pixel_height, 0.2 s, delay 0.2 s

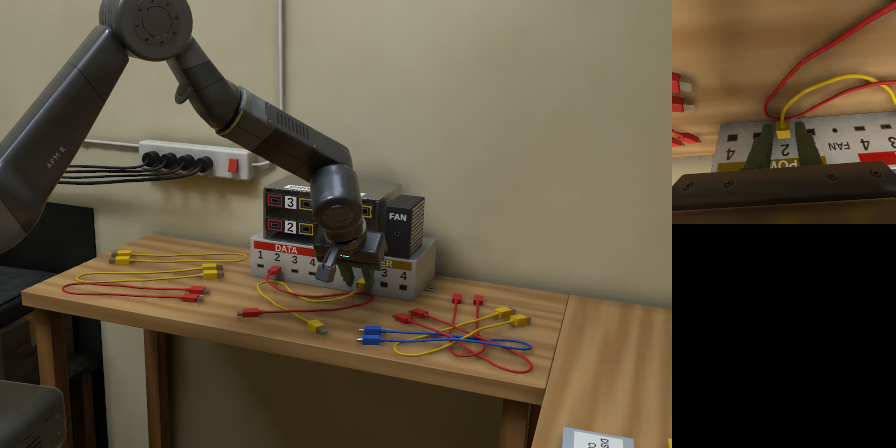R 53 457 1266, 20 79 58, -94 0 34, 26. Camera 494, 1 27 96, 100 -2 0

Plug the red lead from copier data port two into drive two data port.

R337267070495454500500
